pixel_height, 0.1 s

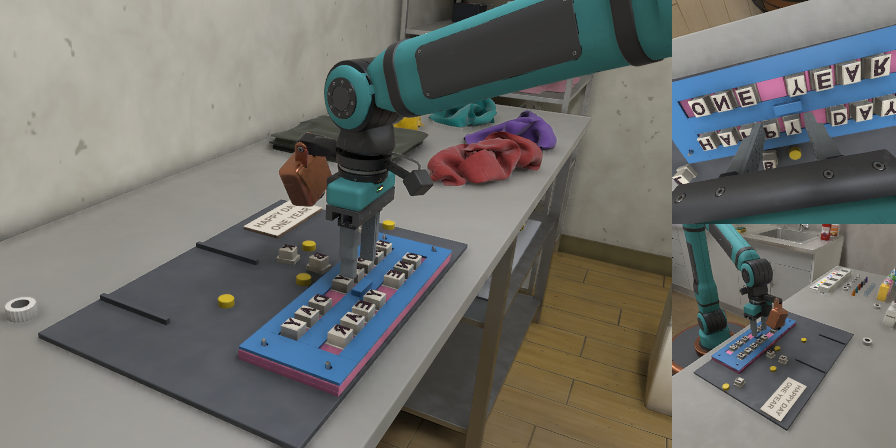R 44 368 729, 0 100 0, -47 0 -88, 49. Camera 437, 1 40 92, 100 -4 0

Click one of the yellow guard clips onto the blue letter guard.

R338238071500500500500
